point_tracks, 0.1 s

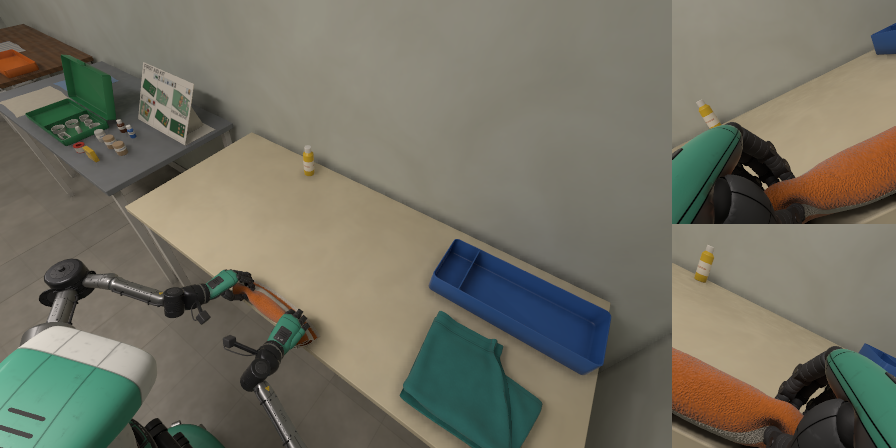R -136 293 960, 4 20 98, 53 -83 15, 17, tips 17 32 123, 21 63 124, 5 65 124, -13 62 122, -28 63 109. L -278 213 1029, 46 44 77, -53 84 -16, 16, tips 16 -32 124, 21 -61 125, 4 -63 125, -13 -60 122, -27 -60 109. Base. Camera 1761, 1 -68 -74
0: (280.6, 326.7, 0.843)
1: (285.3, 327.7, 0.958)
2: (292.2, 316.7, 0.963)
3: (0.017, 0.032, 0.123)
4: (0.021, 0.063, 0.124)
5: (0.005, 0.065, 0.124)
6: (-0.013, 0.062, 0.122)
7: (-0.028, 0.063, 0.109)
10: (219.2, 278.9, 0.937)
11: (244.0, 295.3, 1.026)
12: (250.4, 285.5, 1.032)
13: (0.016, -0.032, 0.124)
14: (0.021, -0.061, 0.125)
15: (0.004, -0.063, 0.125)
16: (-0.013, -0.060, 0.122)
17: (-0.027, -0.060, 0.109)
base: (0.000, 0.000, 0.000)

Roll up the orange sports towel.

0: (286.7, 317.8, 0.849)
1: (288.0, 323.4, 0.959)
2: (292.4, 317.2, 0.965)
3: (0.016, 0.039, 0.121)
4: (0.020, 0.060, 0.124)
5: (0.005, 0.063, 0.124)
6: (-0.013, 0.060, 0.121)
7: (-0.027, 0.063, 0.109)
10: (225.2, 270.9, 0.944)
11: (246.4, 291.0, 1.029)
12: (250.6, 285.7, 1.036)
13: (0.016, -0.042, 0.121)
14: (0.021, -0.058, 0.123)
15: (0.005, -0.061, 0.124)
16: (-0.013, -0.059, 0.122)
17: (-0.027, -0.061, 0.109)
